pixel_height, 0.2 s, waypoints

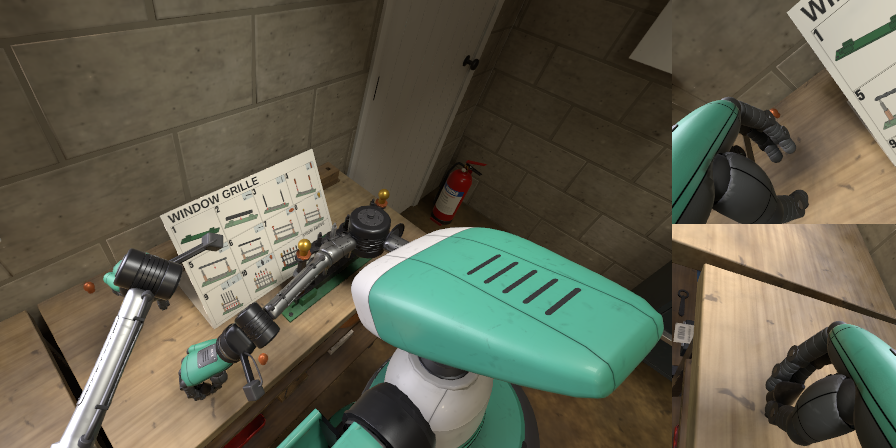R -149 780 258, 0 100 -2, -96 -1 -28, 6, tips 16 34 124, 24 55 126, 6 55 125, -9 40 59, -19 37 57. L -245 602 359, 1 100 1, 71 1 -70, 35, tips 15 -22 124, 24 -72 125, 6 -72 125, -10 -40 66, -22 -39 59. Base. Camera 815, 11 71 69, 99 -15 0

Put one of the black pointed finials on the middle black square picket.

R222369065501500499494t501520493i497491497m500493497r500500499l501500500 L155293214500500500500t500500500i500500500m499499500r500500499l500500500
